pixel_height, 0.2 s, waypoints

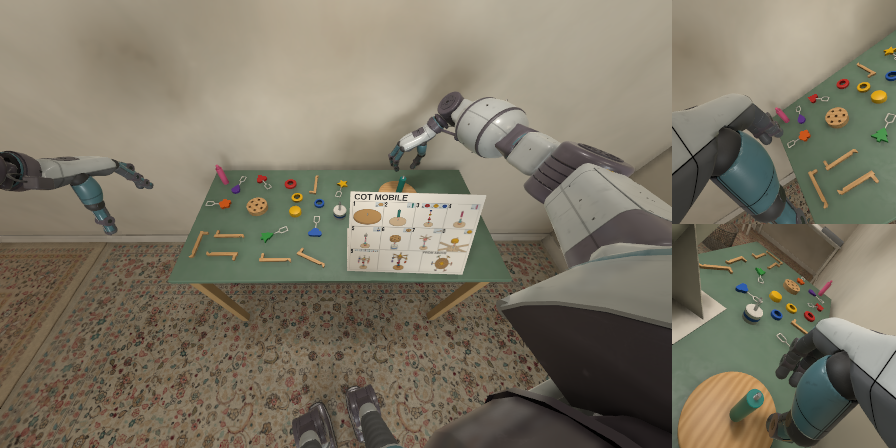R 285 611 740, -1 100 1, -100 -1 -5, 47, tips 21 24 153, 34 92 155, 9 92 155. L -511 417 362, -1 100 0, -5 0 -100, 119, tips 22 14 152, 30 -130 154, 6 -130 154. Base. Head -20 54. Camera 775, 0 81 59, 100 0 0

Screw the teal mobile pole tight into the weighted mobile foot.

R404165162498497499499t500501500i500500500m500500500 L127204357500500500500 B500500500
